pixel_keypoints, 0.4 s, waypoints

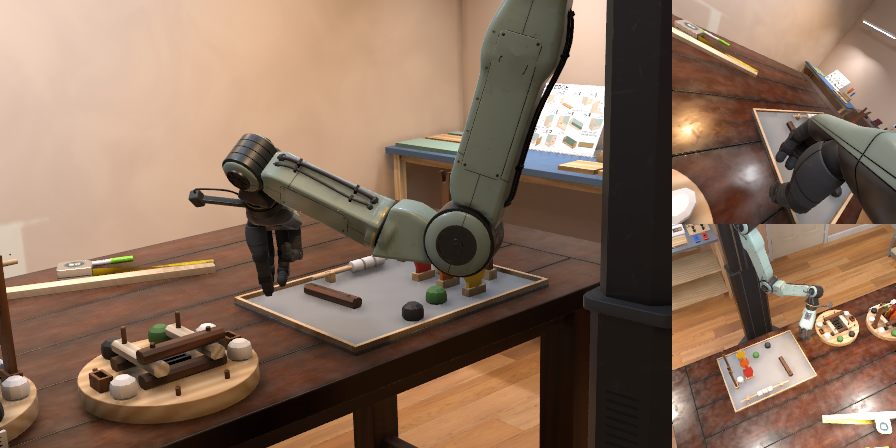R -110 96 1590, 6 97 25, 19 -26 95, 31, tips 19 31 149, 31 82 150, 8 82 150, -13 48 80. Base. Camera 1504, -5 -97 -25

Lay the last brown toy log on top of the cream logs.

R478469575475569578490558568t500500500i500500500m500501500r500500500
